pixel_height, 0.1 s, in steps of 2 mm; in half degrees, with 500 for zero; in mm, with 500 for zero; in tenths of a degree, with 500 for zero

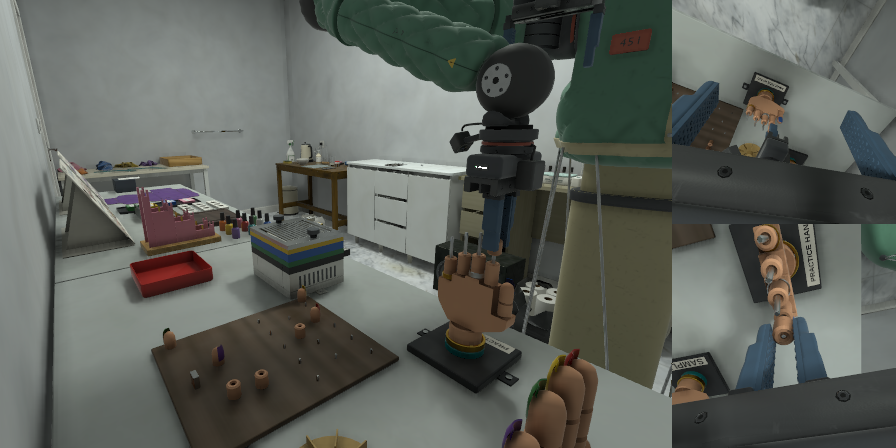R 224 159 478, 0 100 0, 79 0 61, 18. L 355 -95 648, 0 100 0, 75 0 -66, 110. Base. Camera 1167, 0 27 96, 100 2 0

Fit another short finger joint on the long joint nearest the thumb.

R494246499500500500482 L544063631
